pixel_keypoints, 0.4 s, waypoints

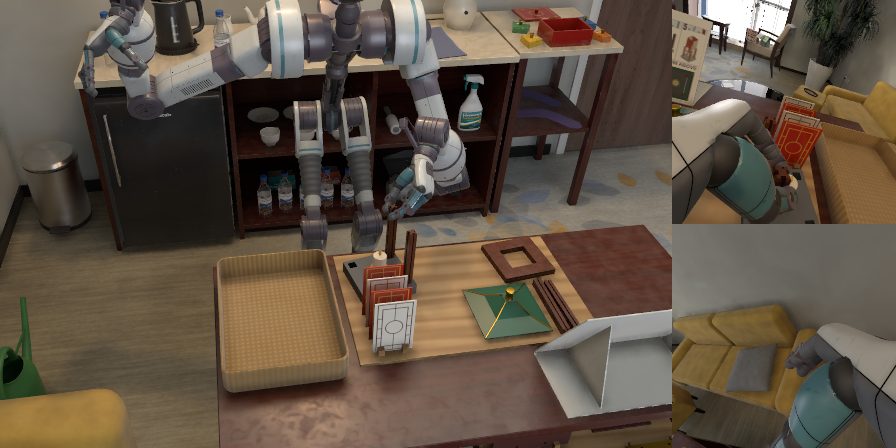R -566 -382 1735, 44 88 -19, -90 43 -10, 119, tips 21 -14 152, 30 130 154, 6 130 155. L 146 -35 1758, -68 72 15, -43 -56 71, 5, tips 22 -41 152, 24 -76 154, 9 -56 79. Base. Camera 2015, 1 -79 -61

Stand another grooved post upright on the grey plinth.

Rt500500500 L586431501551476503558486500t501501500i500499500m500500500 B500500500
